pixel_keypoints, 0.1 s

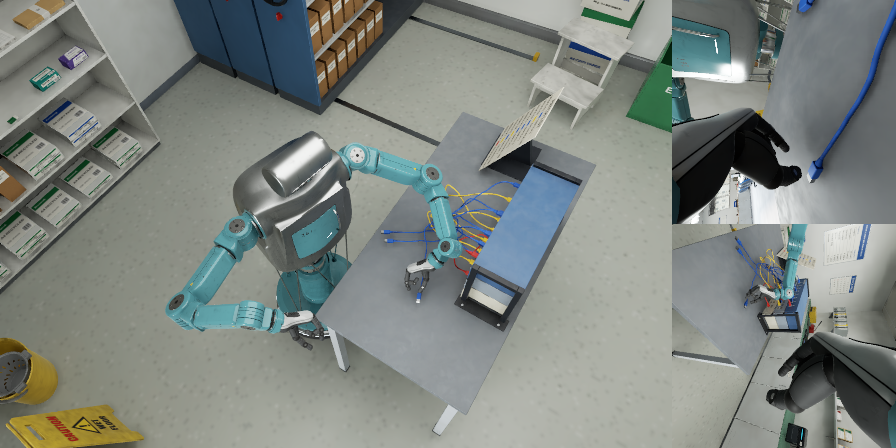R -61 340 1369, 47 81 35, 78 -57 26, 14, tips 15 26 124, 15 68 126, 6 44 74. L 299 245 1793, -6 93 37, 96 15 -22, 15, tips 15 -26 124, 15 -68 125, 6 -44 74. Base. Camera 2526, -9 -52 -85

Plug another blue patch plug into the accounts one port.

R458627500t500500500i500500500m500500500 L582555503586600499575597503t500500500i500500500m500500500 B500500500
